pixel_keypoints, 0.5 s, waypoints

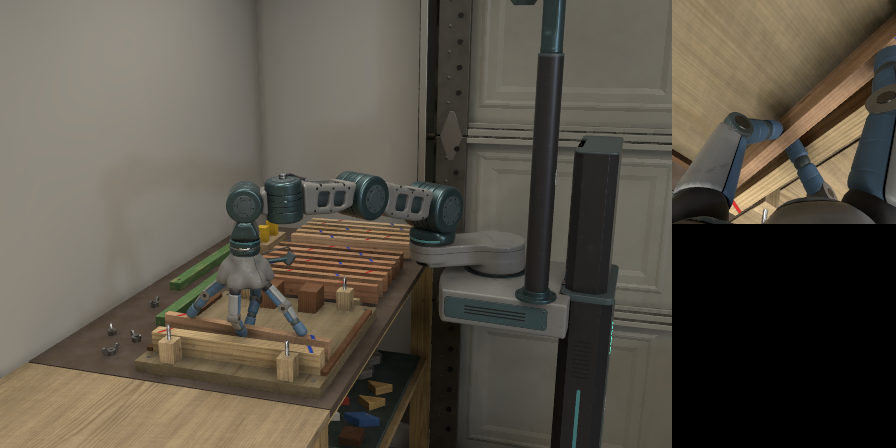R -183 207 1482, -3 96 29, -31 26 -91, 10, tips 0 -15 156, 120 0 141, 0 14 157, -120 0 141. Base. Camera 679, -1 -96 -27

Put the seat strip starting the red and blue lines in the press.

R407574502411655498407661505t500522487i494500504m500468476r506500505
